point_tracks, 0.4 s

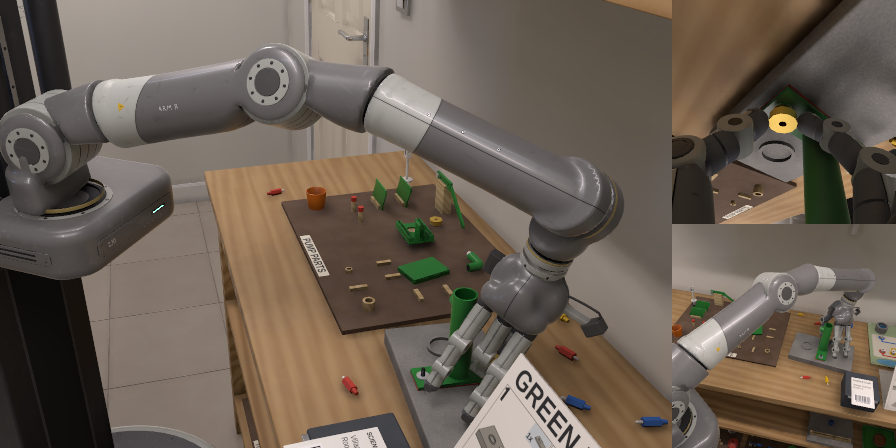R 220 183 981, -20 75 63, -65 38 -66, 24, tips 0 -25 175, 30 110 169, 0 22 177, -30 110 169. Camera 675, 0 -89 -46
0: (524.8, 294.7, 0.906)
1: (500.9, 346.5, 0.996)
2: (485.1, 362.2, 0.967)
3: (0.000, -0.025, 0.175)
4: (0.030, 0.110, 0.169)
5: (0.000, 0.022, 0.177)
6: (-0.030, 0.110, 0.169)

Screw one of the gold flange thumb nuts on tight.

0: (529.2, 290.0, 0.918)
1: (495.1, 345.1, 1.000)
2: (491.8, 364.1, 0.965)
3: (0.000, -0.024, 0.175)
5: (0.000, 0.021, 0.177)
